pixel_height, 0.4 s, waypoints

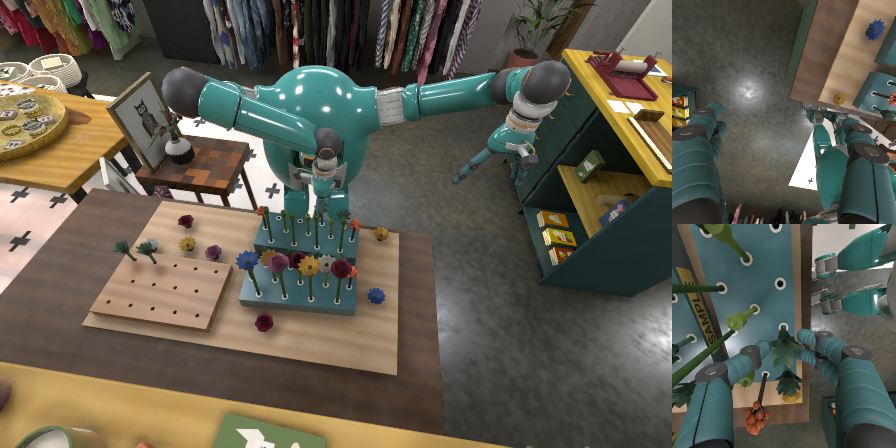R -9 686 590, -3 100 4, 16 -3 99, 28, tips 0 -22 145, 12 22 146, -12 23 146. L 388 499 537, 0 100 0, -100 0 -7, 126, tips 0 75 145, 12 -74 147, -12 -74 147. Base. Camera 823, 4 79 61, 100 -5 0

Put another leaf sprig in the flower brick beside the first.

R321211118500500500505t500497500i500503500m500503500 L487178324500500500500 B500500500
